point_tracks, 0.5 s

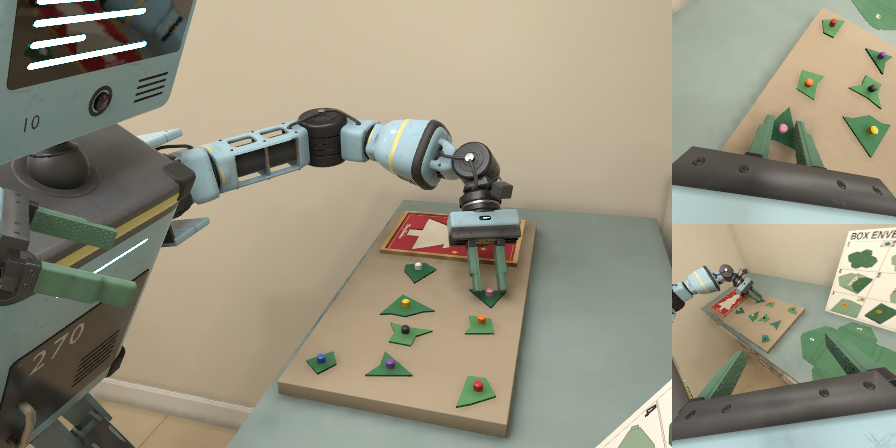R -202 34 537, 80 27 53, 43 35 -83, 110. L 248 99 978, 3 95 -31, -100 4 4, 28. Base. Camera 522, -5 -92 -38
0: (-45.2, 224.4, 0.473)
1: (100.0, 233.9, 0.591)
2: (117.9, 293.7, 0.483)
10: (480.6, 213.9, 1.015)
11: (473.3, 284.5, 0.979)
12: (503.4, 283.3, 0.977)
base: (0.000, 0.000, 0.000)

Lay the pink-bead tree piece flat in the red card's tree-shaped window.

0: (-45.4, 224.3, 0.473)
1: (99.9, 233.8, 0.591)
2: (117.8, 293.6, 0.483)
10: (481.0, 215.7, 1.014)
11: (482.4, 286.1, 0.977)
12: (495.1, 285.6, 0.976)
